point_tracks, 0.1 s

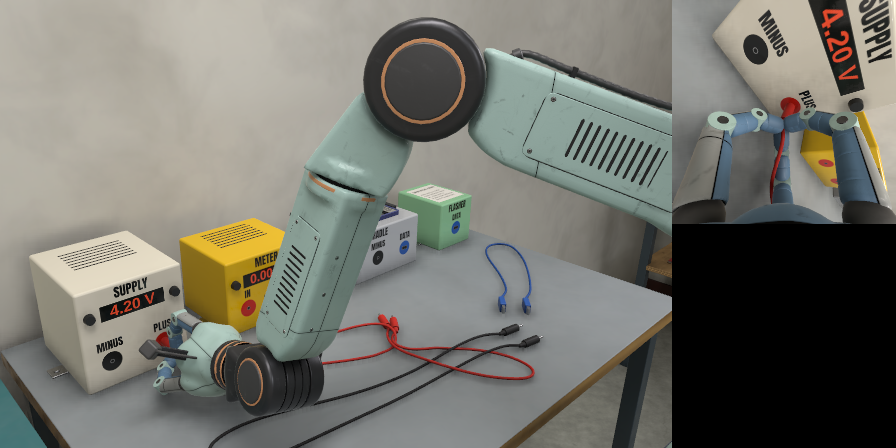R -222 174 869, -64 4 77, 54 -69 48, 2, tips 0 -9 130, 8 4 132, -10 2 131. Base. Camera 514, 0 -93 -36
0: (217.8, 360.4, 0.777)
1: (169.3, 355.3, 0.863)
2: (180.0, 342.7, 0.874)
3: (0.000, -0.009, 0.130)
4: (0.008, 0.004, 0.132)
5: (-0.010, 0.002, 0.131)
base: (0.000, 0.000, 0.000)

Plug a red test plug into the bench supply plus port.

0: (211.6, 355.2, 0.788)
1: (164.9, 349.9, 0.875)
2: (174.4, 338.7, 0.885)
3: (0.000, -0.006, 0.131)
4: (0.002, 0.001, 0.129)
5: (-0.002, 0.001, 0.130)
base: (0.000, 0.000, -0.001)
